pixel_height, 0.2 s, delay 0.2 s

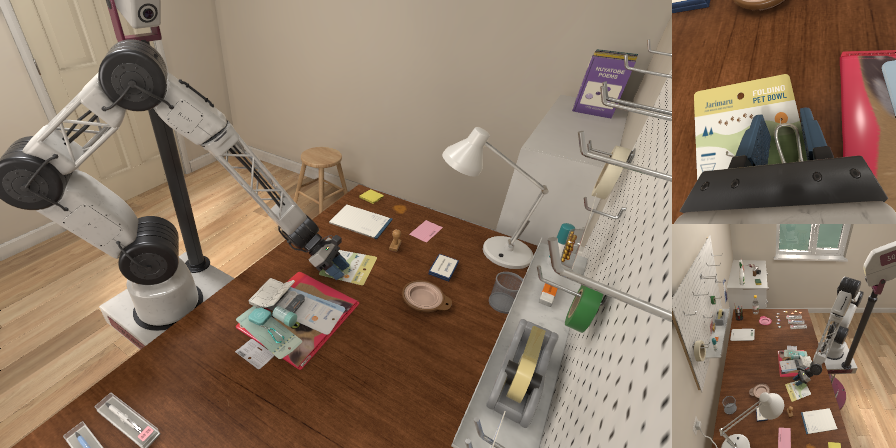R 27 876 968, 71 64 -30, -39 0 -92, 39. Camera 901, 1 58 81, 100 -1 0

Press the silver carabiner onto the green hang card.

R336266035
